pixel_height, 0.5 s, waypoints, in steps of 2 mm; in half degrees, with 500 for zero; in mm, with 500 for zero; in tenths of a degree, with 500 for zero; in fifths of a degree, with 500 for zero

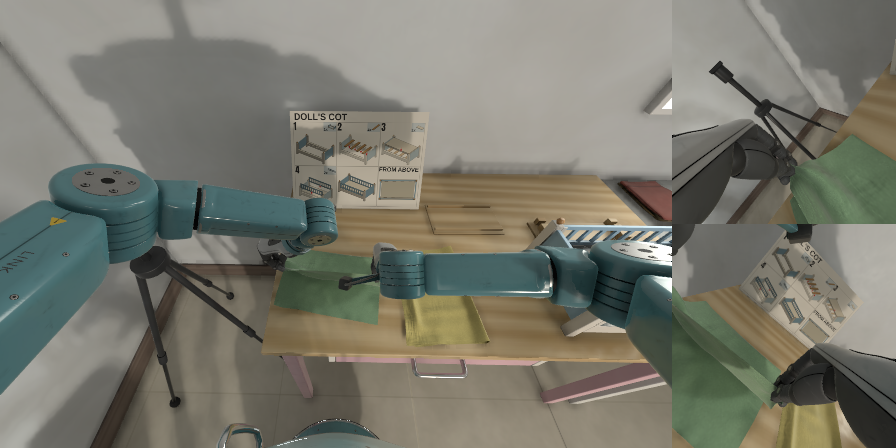R 98 545 315, -1 100 0, 14 0 99, 0, tips 18 46 125, 23 54 127, 5 46 124. L -130 543 350, 0 100 1, 97 0 -22, 0, tips 16 -50 124, 23 -56 127, 5 -43 123. Base. Head 0 49. Camera 1420, 0 75 66, 100 0 0

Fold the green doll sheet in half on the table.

R374296416500500500500t501531485i496477489m500492495 L281282417499500500500t504466480i495528486m500508495 B500500500
